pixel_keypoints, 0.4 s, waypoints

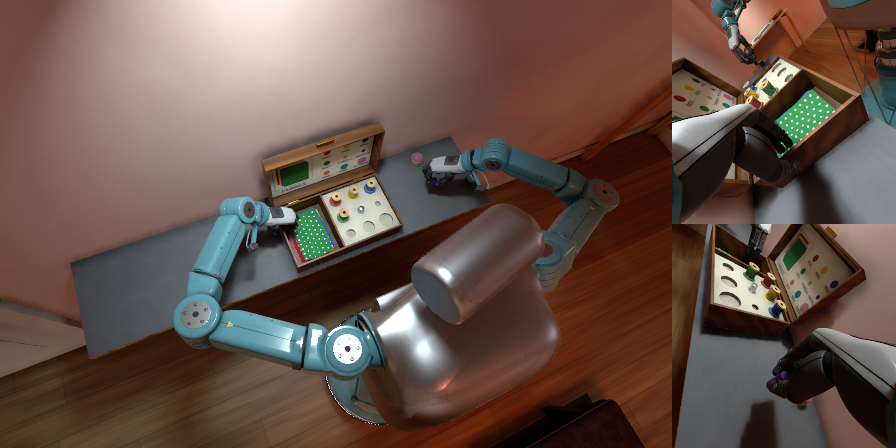R 307 -134 1209, -9 38 92, -94 -34 5, 8, tips 15 34 124, 22 55 126, 4 58 125. L -155 17 1140, -9 37 92, -90 36 -24, 23, tips 15 -28 124, 21 -66 126, 4 -66 126. Base. Camera 1136, 9 -38 -92

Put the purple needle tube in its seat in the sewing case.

R584413461575445465570442464t501510497i499494497m500497499 L446483500441510501453504499t500501500i500500500m500500500 B500500500
